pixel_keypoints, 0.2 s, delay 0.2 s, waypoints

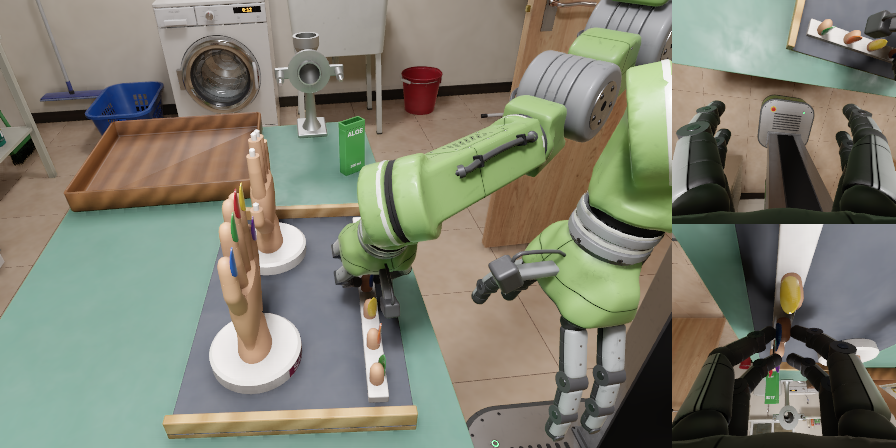R 42 61 680, -7 33 94, -98 12 -12, 15, tips 18 -16 147, 18 15 148, -18 10 147, -18 -11 147. L 191 123 465, -11 75 66, -22 -66 72, 126, tips 18 74 147, 18 -74 147, -18 -74 147, -18 74 147. Base. Camera 1366, -3 -81 -59

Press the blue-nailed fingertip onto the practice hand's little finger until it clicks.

R542525501535561499522564502t500513494i500478490m500479490r500521490 L749560501658601500736793500 B500500500
